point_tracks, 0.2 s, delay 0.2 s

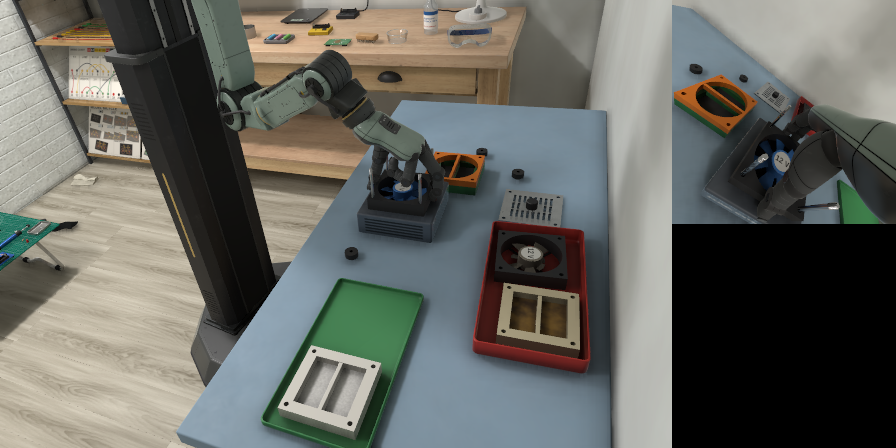R 133 -75 995, 13 80 59, 92 13 -37, 107, tips 19 -9 149, 31 117 150, 8 118 150, -13 52 68. Camera 623, -12 -79 -60
0: (399.3, 130.3, 0.925)
1: (371.9, 182.1, 1.019)
2: (434.3, 188.7, 0.971)
3: (0.019, -0.009, 0.149)
4: (0.031, 0.117, 0.150)
5: (0.008, 0.118, 0.150)
6: (-0.013, 0.052, 0.068)

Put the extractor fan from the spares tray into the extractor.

0: (399.5, 129.3, 0.923)
1: (371.3, 181.2, 1.018)
2: (435.0, 188.0, 0.970)
3: (0.019, -0.010, 0.149)
4: (0.031, 0.119, 0.150)
5: (0.008, 0.119, 0.150)
